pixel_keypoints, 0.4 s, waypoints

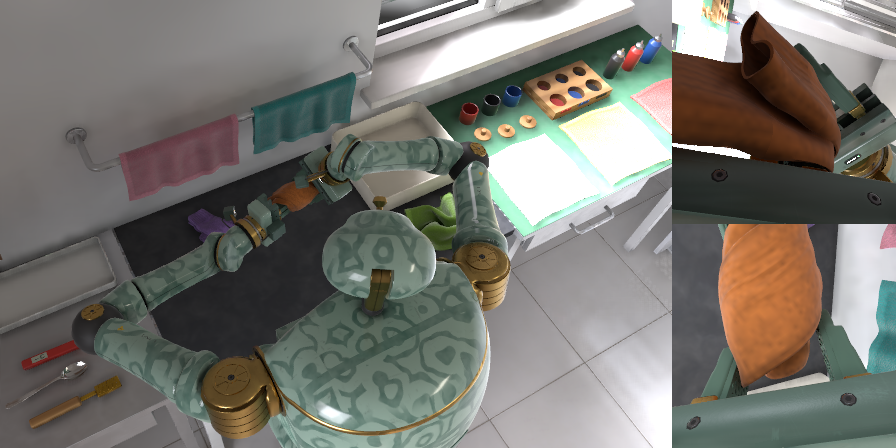R -68 -78 1436, -49 25 84, -57 -81 -9, 48. L -81 -62 1416, 72 -57 39, -1 -57 -82, 3. Base. Camera 1451, 6 -56 -83

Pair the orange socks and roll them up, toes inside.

R494421501476460500462431501 L420503500462453502462460498 B500500500
